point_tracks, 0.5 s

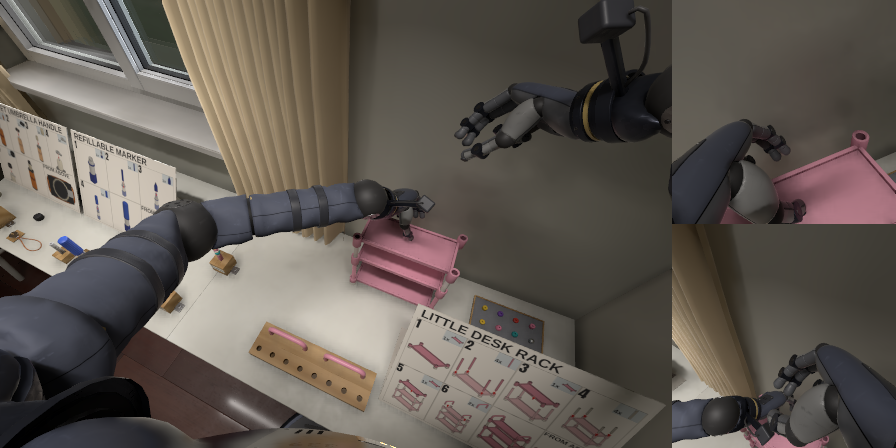R 190 -115 433, -58 40 71, 18 -79 59, 24, tips 15 27 124, 24 66 125, 6 66 125, -10 40 66, -21 39 59. L 190 1 733, 39 64 66, -42 76 -49, 54, tips 15 -12 124, 24 -81 125, 7 -82 125, -10 -40 66, -22 -39 60. Base. Camera 846, 0 -60 -80
0: (561.0, 81.4, 0.348)
1: (469.0, 152.5, 0.420)
2: (466.6, 133.1, 0.446)
3: (0.015, 0.027, 0.124)
4: (0.024, 0.066, 0.125)
5: (0.006, 0.066, 0.125)
6: (-0.010, 0.040, 0.066)
7: (-0.021, 0.039, 0.059)
10: (401.1, 188.0, 0.654)
11: (408.9, 235.6, 0.714)
12: (417.8, 212.1, 0.751)
13: (0.015, -0.012, 0.124)
14: (0.024, -0.081, 0.125)
15: (0.007, -0.082, 0.125)
16: (-0.010, -0.040, 0.066)
17: (-0.022, -0.039, 0.060)
base: (0.000, 0.000, 0.000)

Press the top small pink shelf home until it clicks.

0: (561.2, 81.4, 0.348)
1: (469.2, 152.5, 0.420)
2: (466.8, 133.0, 0.446)
10: (399.4, 195.0, 0.672)
11: (407.1, 240.9, 0.733)
12: (415.9, 217.6, 0.770)
15: (0.006, -0.082, 0.125)
17: (-0.021, -0.039, 0.060)
base: (0.000, 0.000, 0.001)
